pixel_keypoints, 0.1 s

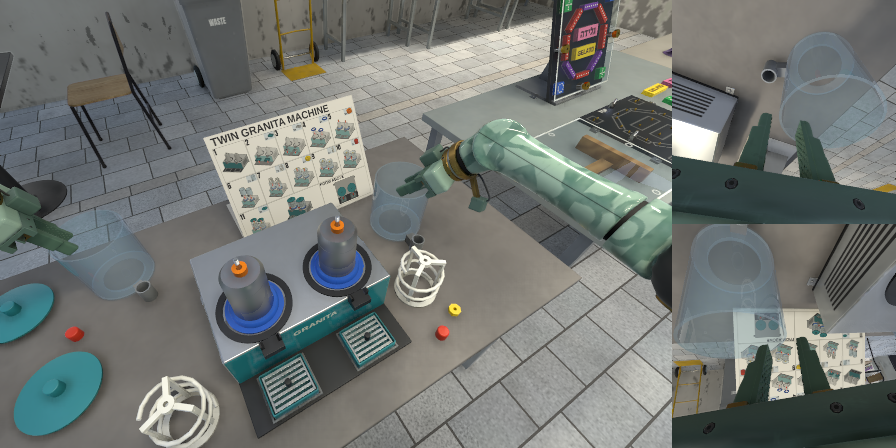R 153 -82 677, -52 21 83, -60 60 -53, 27. L -487 32 566, 26 45 85, -67 -56 50, 27. Base. Head 0 49. Camera 656, 0 -66 -75

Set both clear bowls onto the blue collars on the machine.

R606420531 L168489538240523531246546533 B500500500 E500500
